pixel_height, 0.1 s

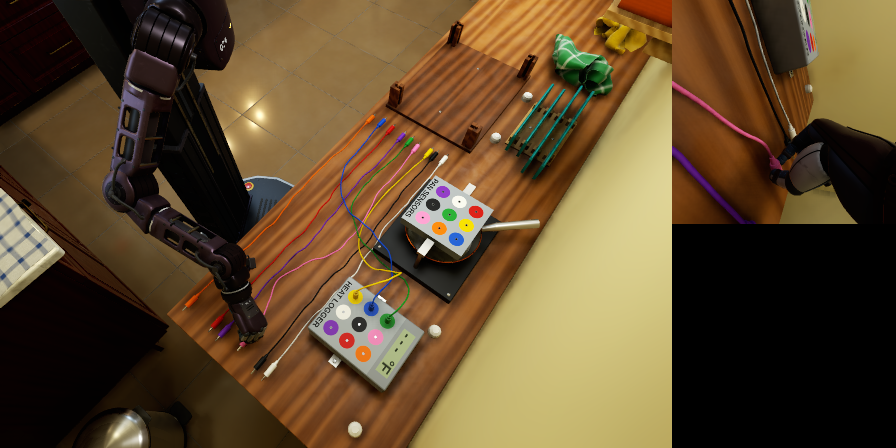R -217 922 186, -33 85 -42, 78 0 -62, 1, tips 13 30 104, 13 50 105, 6 37 54, -8 36 48, -18 35 44. Base. Camera 942, -1 89 46, 100 2 0

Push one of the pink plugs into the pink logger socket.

R248336017500500500499t500505498i500495498m499500500r499500500l500500501 B500500500
